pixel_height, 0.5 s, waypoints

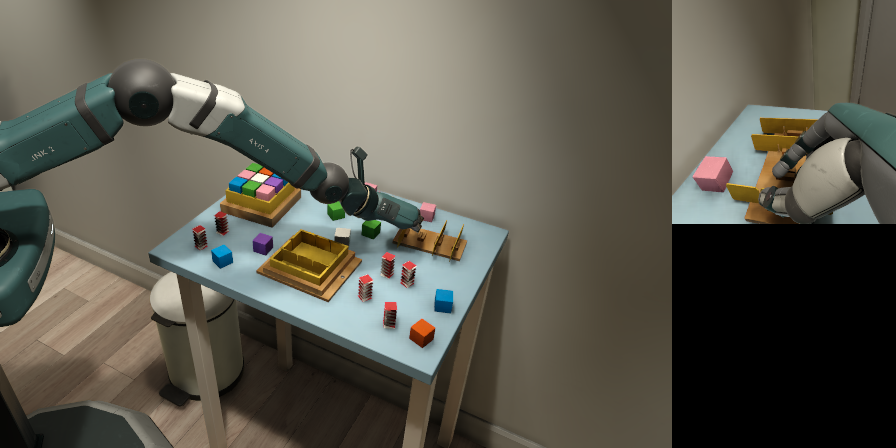R 165 692 974, 31 69 66, 86 8 -50, 5, tips 15 32 124, 16 61 125, 6 43 74. Base. Camera 743, 1 59 81, 100 -2 0

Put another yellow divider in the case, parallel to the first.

R406225033500500500501t500500500i500500501m500500500
